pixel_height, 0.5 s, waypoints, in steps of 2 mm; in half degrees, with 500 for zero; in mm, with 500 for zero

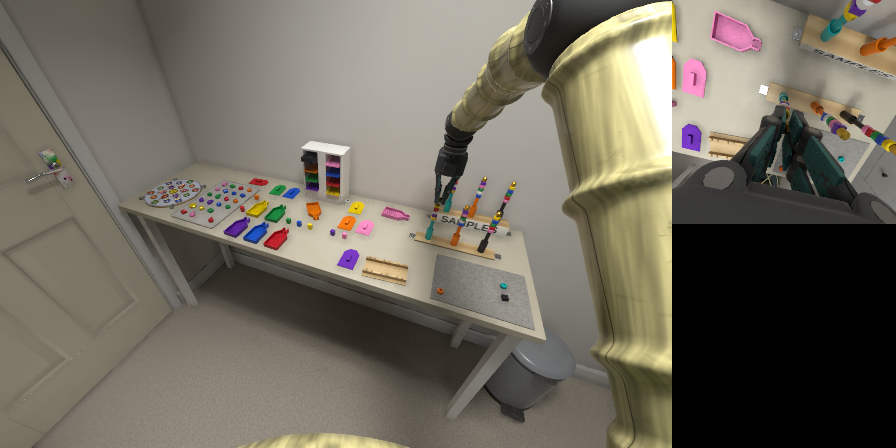R 343 458 732, 0 100 0, 93 0 -38, 8. Camera 1455, 0 62 79, 100 0 0

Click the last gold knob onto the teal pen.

R439194498501500500492
